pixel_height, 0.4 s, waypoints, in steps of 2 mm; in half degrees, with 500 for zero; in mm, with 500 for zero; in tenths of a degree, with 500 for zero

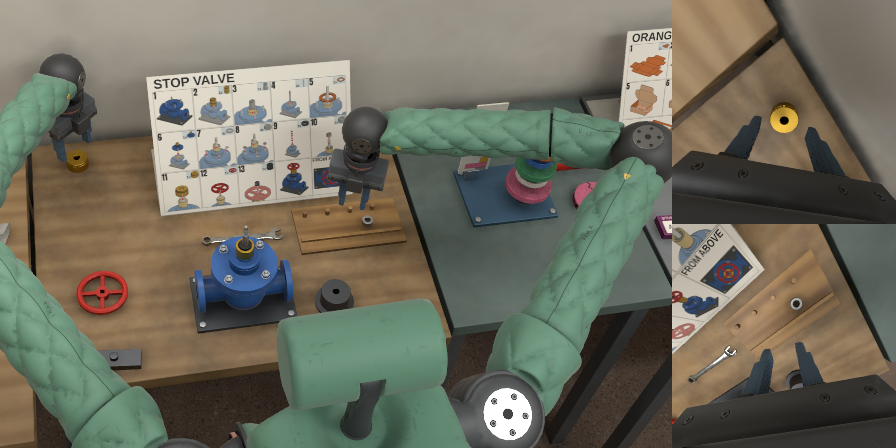R 180 1527 1245, 0 100 0, 98 0 -20, 32. L -412 1595 1404, -1 100 0, 59 0 80, 62. Base. Camera 2437, 8 79 61, 100 -10 0

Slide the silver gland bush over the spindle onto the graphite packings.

R370206423501488500500 L073145421 B500500500
